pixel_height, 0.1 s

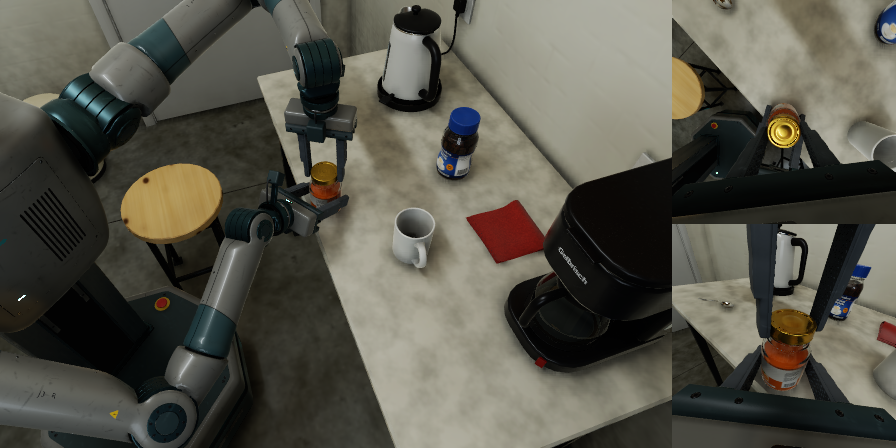R -37 780 684, 54 45 71, 80 0 -60, 71. L -43 701 675, 0 100 0, 97 0 -23, 60. Camera 814, -2 79 61, 100 3 0

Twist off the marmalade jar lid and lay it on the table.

R328192035500500500490 L327164132501507499490
